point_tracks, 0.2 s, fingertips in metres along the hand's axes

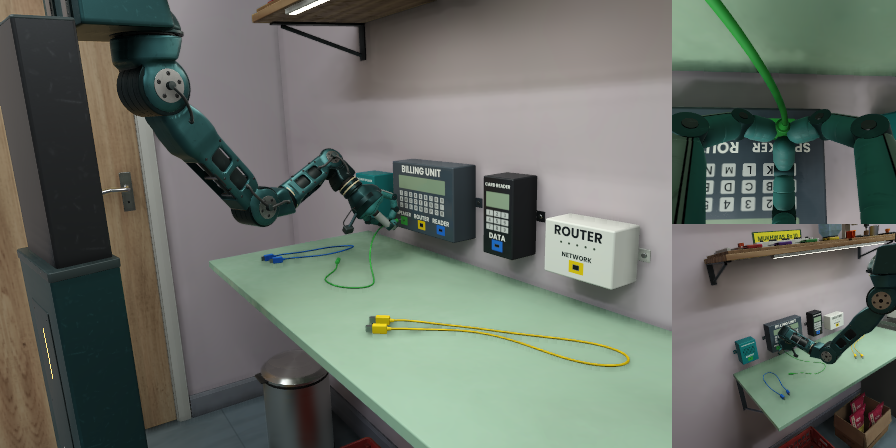R 159 -8 1448, 71 47 53, -22 -57 79, 6, tips 0 -16 136, 10 6 136, -6 3 132. Base. Camera 420, -6 -97 -22
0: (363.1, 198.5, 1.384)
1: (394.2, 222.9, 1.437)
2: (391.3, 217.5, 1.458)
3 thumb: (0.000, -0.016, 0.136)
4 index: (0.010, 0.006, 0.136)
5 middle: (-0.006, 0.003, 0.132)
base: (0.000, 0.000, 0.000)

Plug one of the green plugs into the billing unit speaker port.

0: (363.7, 199.6, 1.384)
1: (394.1, 222.9, 1.442)
2: (391.8, 218.7, 1.457)
3 thumb: (0.000, -0.008, 0.129)
4 index: (0.003, -0.002, 0.129)
5 middle: (-0.006, 0.001, 0.133)
